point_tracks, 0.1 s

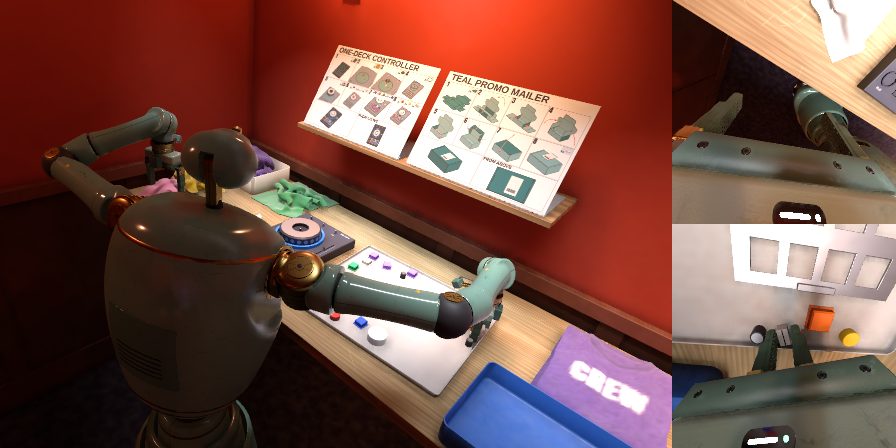R 385 305 1189, -11 87 49, 38 -42 83, 20. L -546 -122 1374, -12 86 49, 90 30 -31, 110. Base. Camera 826, 11 -86 -49
0: (485.4, 299.1, 1.131)
1: (472.5, 337.3, 1.172)
2: (474.1, 328.3, 1.206)
10: (162.3, 149.7, 1.315)
11: (181.3, 190.6, 1.353)
12: (149.9, 179.6, 1.394)
base: (0.000, 0.000, 0.000)

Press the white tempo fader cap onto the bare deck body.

0: (485.3, 299.4, 1.131)
1: (472.4, 337.5, 1.174)
2: (474.0, 328.5, 1.207)
10: (162.3, 149.7, 1.315)
11: (181.3, 190.6, 1.353)
12: (149.9, 179.7, 1.394)
